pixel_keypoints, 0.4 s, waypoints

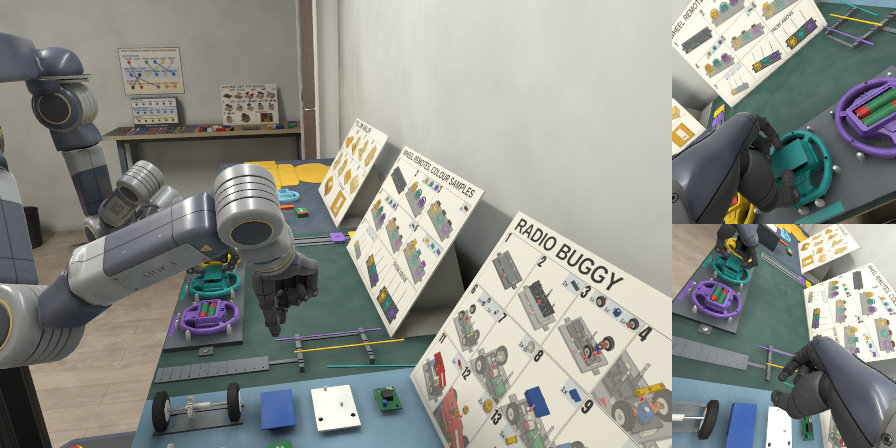R -82 138 651, 1 94 34, 18 -34 92, 5, tips 15 32 125, 15 61 125, 6 44 74, -10 40 66, -21 39 60. L -259 106 974, 4 94 35, -98 10 -16, 18, tips 17 -24 106, 17 -69 108, 6 -45 63, -10 -42 56, -22 -42 51. Base. Camera 473, -2 -94 -34

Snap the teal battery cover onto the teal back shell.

R437525501438651497444634504t500499500i500500500m500500500r500500500l501499499 L370499502368580501389575502t500501500i500499500m500500500r500501501l500500500 B500500500
